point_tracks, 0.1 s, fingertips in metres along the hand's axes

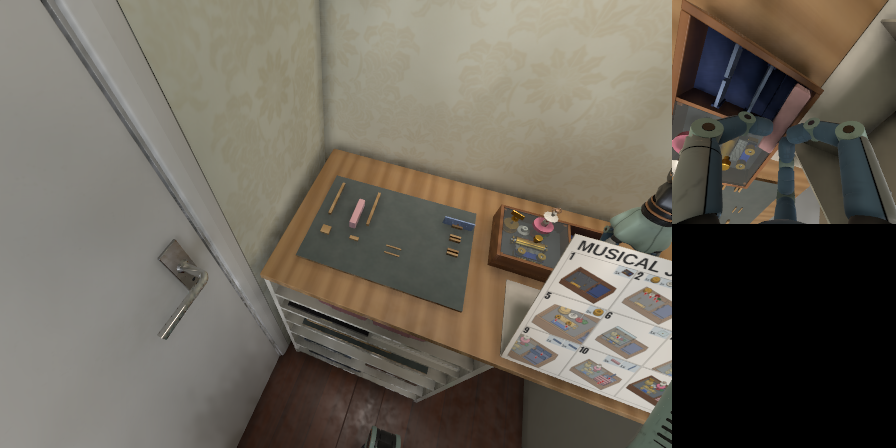R 586 85 676, -4 67 74, -33 69 -64, 12, tips 0 -22 134, 9 7 130, -6 7 130. Base. Camera 699, 0 -58 -82
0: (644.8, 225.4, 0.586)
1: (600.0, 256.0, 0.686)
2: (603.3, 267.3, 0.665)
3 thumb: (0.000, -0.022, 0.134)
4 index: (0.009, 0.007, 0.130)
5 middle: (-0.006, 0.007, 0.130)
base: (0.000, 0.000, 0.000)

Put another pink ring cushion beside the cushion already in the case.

0: (645.2, 225.5, 0.590)
1: (598.9, 258.0, 0.686)
2: (601.0, 264.9, 0.673)
3 thumb: (0.000, -0.014, 0.129)
4 index: (0.006, 0.004, 0.127)
5 middle: (-0.004, 0.002, 0.127)
